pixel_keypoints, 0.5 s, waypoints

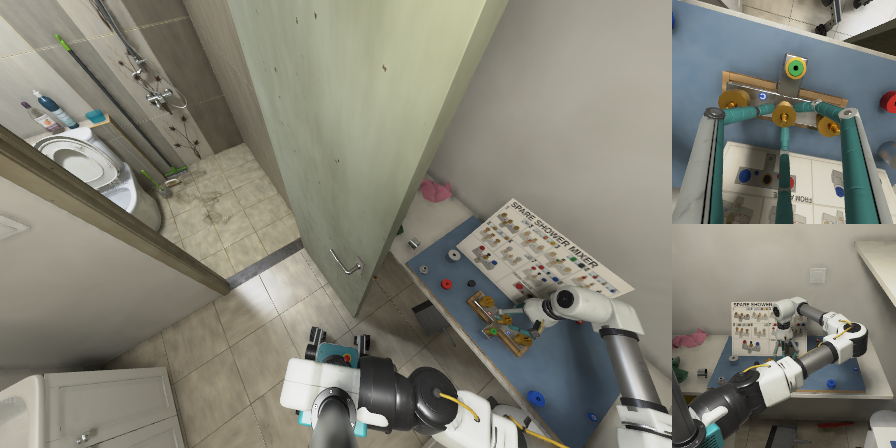R 629 352 825, 1 51 86, -29 -82 49, 34, tips 0 -23 199, 21 11 199, -20 13 198. Base. Camera 1831, -1 -51 -86

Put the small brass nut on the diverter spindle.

R692633500676652500661630501t500497500i501502500m498501500 B500500500
